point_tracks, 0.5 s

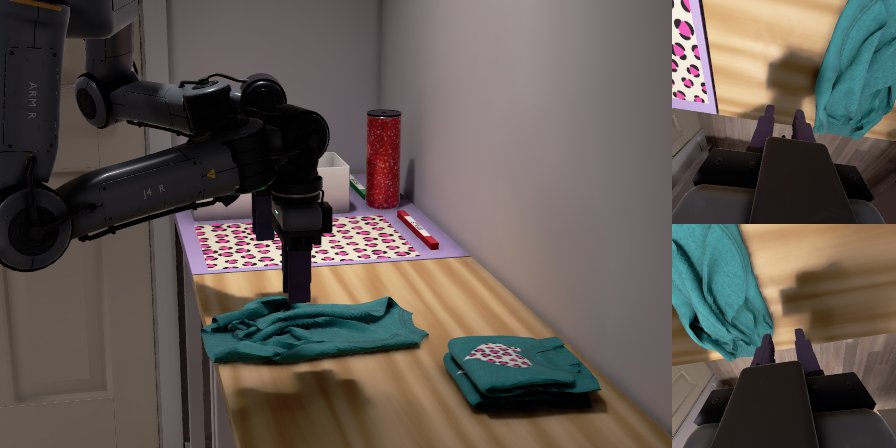R -53 86 1383, 0 96 28, 22 27 -94, 32. L -115 8 1644, -1 96 28, 21 28 -94, 28. Base. Camera 595, 1 -96 -28
0: (294.8, 200.3, 1.349)
1: (291.9, 281.2, 1.407)
2: (299.1, 294.1, 1.358)
10: (261.8, 154.0, 1.610)
11: (264.7, 232.7, 1.621)
12: (260.2, 224.1, 1.666)
base: (0.000, 0.000, 0.000)

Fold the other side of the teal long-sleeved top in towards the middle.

0: (292.4, 224.0, 1.386)
1: (289.6, 301.9, 1.443)
2: (296.6, 315.2, 1.395)
10: (273.4, 186.0, 1.581)
11: (276.4, 266.2, 1.591)
12: (271.2, 255.8, 1.639)
